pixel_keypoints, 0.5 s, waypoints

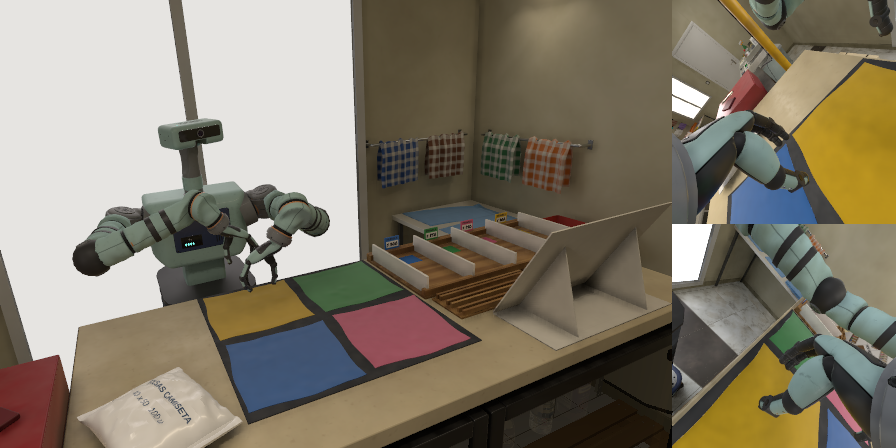R -273 99 1299, 5 95 31, 89 -18 41, 51, tips 13 7 104, 18 71 105, 4 71 105. L -187 149 1131, 5 95 31, 90 -17 40, 50, tips 13 -8 104, 18 -70 106, 3 -71 105. Base. Camera 589, -5 -95 -31

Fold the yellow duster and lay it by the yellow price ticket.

R402490502393553500420545503t500500500i500500500m500500500 L422519502440581502413591502t500500500i500500500m501500500 B500500500
